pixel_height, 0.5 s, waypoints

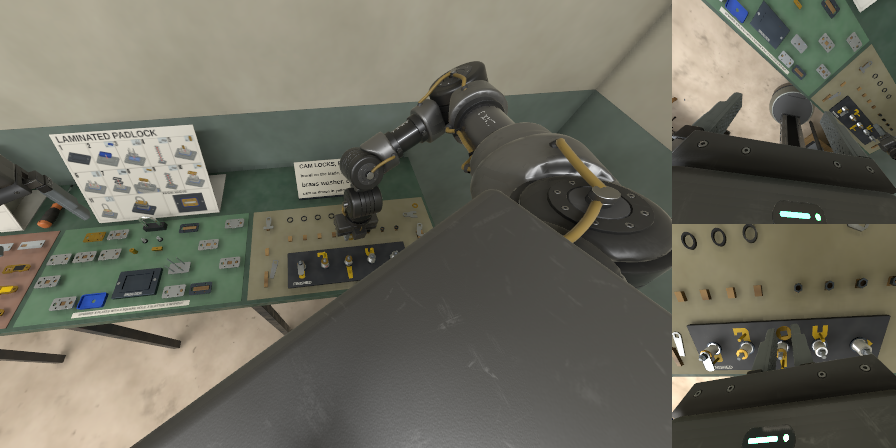R 47 658 374, -7 99 12, 96 4 27, 20. L -477 338 203, 0 100 0, 81 0 58, 110. Head -36 58. Camera 744, 0 85 53, 100 0 0

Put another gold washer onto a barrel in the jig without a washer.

R372248081474516491492 L037229406500499500500 E500500
